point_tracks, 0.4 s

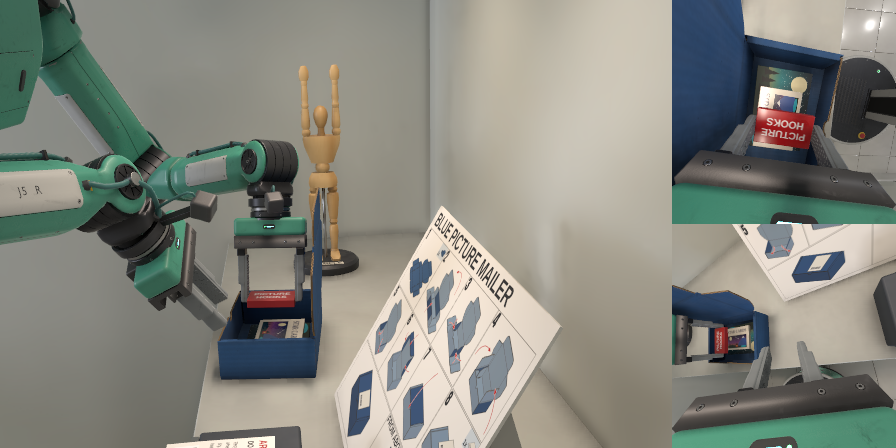R -149 102 936, 50 65 57, 9 62 -78, 36. L -101 111 1202, 2 100 0, -100 2 3, 74. Base. Camera 1266, -3 -97 -25
0: (152.4, 244.2, 0.867)
1: (215.2, 290.2, 0.958)
2: (213.8, 322.0, 0.914)
10: (269.7, 217.2, 1.202)
11: (241.6, 293.4, 1.203)
12: (300.6, 292.5, 1.200)
base: (0.000, 0.000, 0.000)

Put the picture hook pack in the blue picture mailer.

0: (152.7, 244.2, 0.868)
1: (215.4, 290.3, 0.958)
2: (214.1, 322.1, 0.914)
10: (275.3, 245.6, 1.212)
11: (248.3, 321.2, 1.213)
12: (305.3, 320.3, 1.210)
